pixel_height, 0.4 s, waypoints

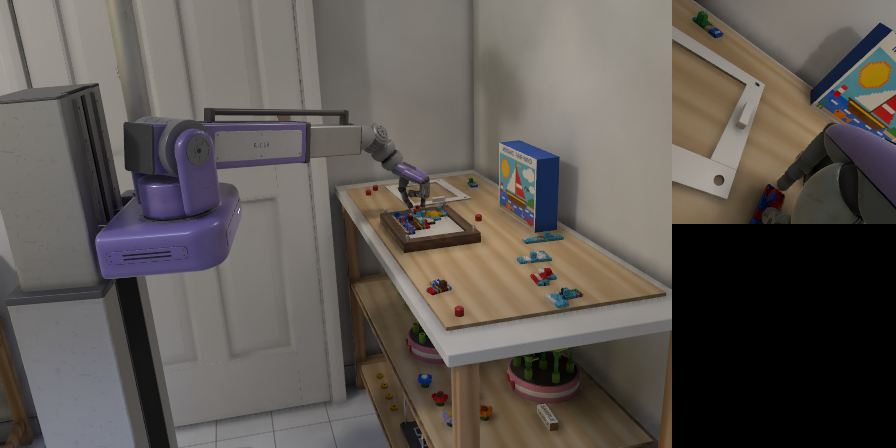R 187 547 1718, 0 100 0, 100 0 -6, 5, tips 15 32 122, 15 67 123, 7 36 86, -9 32 78, -18 32 70. Base. Camera 582, -3 33 95, 100 8 0

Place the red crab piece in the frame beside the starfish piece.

R415204032500500500496t500507500i501493499m500499499r500500500l500500500 B500500500
